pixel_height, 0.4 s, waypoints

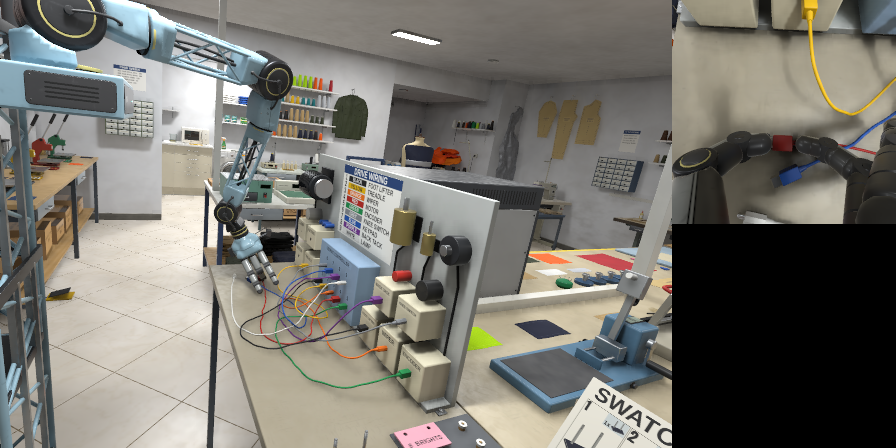R -212 548 1317, 45 88 15, 36 -3 -93, 28, tips 0 -27 158, 30 124 157, 0 25 160, -30 125 157. Base. Camera 565, 3 24 97, 99 -11 0

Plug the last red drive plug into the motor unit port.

R261275015500500499491t500504500i500500500m500495500r500500500 B500500500
